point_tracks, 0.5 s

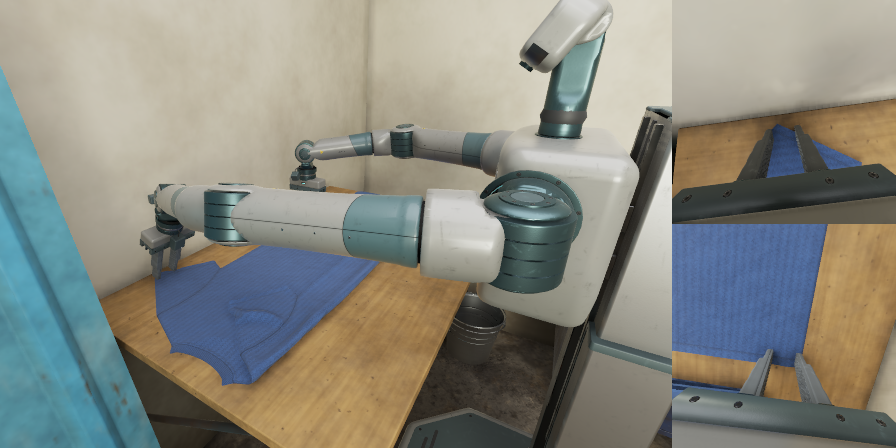R -102 -14 1316, 1 91 41, -85 -21 48, 40. L -484 130 992, -36 74 57, 52 -35 78, 40. Base. Camera 538, -1 -91 -41
0: (306.7, 188.8, 1.267)
1: (314.5, 220.9, 1.302)
2: (301.4, 217.7, 1.331)
10: (167.3, 238.6, 0.923)
11: (173.1, 264.1, 1.015)
12: (154.1, 273.7, 0.968)
base: (0.000, 0.000, 0.000)

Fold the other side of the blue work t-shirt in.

0: (307.0, 189.7, 1.268)
1: (314.2, 221.6, 1.304)
2: (302.4, 218.7, 1.330)
10: (167.4, 239.5, 0.925)
11: (172.4, 265.4, 1.015)
12: (155.0, 274.2, 0.972)
